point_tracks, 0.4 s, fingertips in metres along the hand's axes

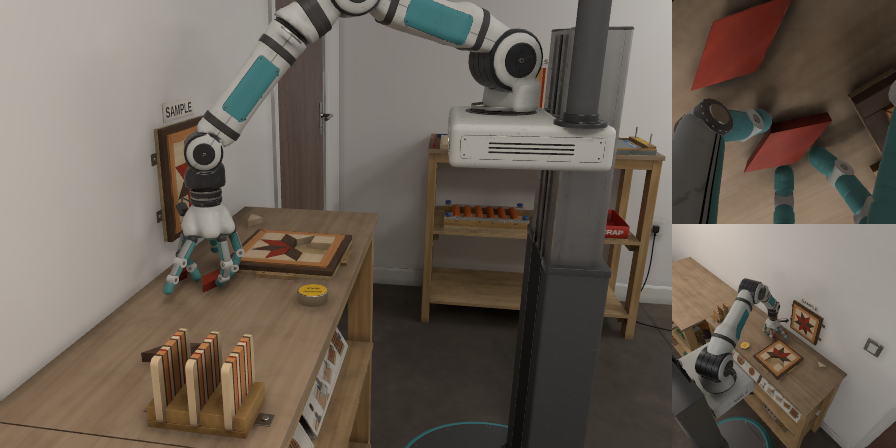R -250 102 1167, 0 95 30, 98 6 -18, 45, tips 0 -30 147, 113 -37 129, 18 25 146, -18 24 147, -113 -37 129. Base. Camera 465, 0 -95 -30
0: (206.6, 216.8, 1.131)
1: (195.2, 272.9, 1.173)
2: (225.7, 275.3, 1.161)
3 thumb: (0.000, -0.030, 0.147)
4 index: (0.113, -0.037, 0.129)
5 middle: (0.018, 0.025, 0.146)
6 ring: (-0.018, 0.024, 0.147)
7 little: (-0.113, -0.037, 0.129)
base: (0.000, 0.000, 0.000)

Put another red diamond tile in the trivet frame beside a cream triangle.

0: (206.6, 216.7, 1.131)
1: (198.5, 273.1, 1.171)
2: (222.4, 275.0, 1.163)
3 thumb: (0.000, -0.024, 0.147)
4 index: (0.113, -0.036, 0.129)
5 middle: (0.014, 0.020, 0.147)
6 ring: (-0.014, 0.019, 0.147)
7 little: (-0.112, -0.036, 0.129)
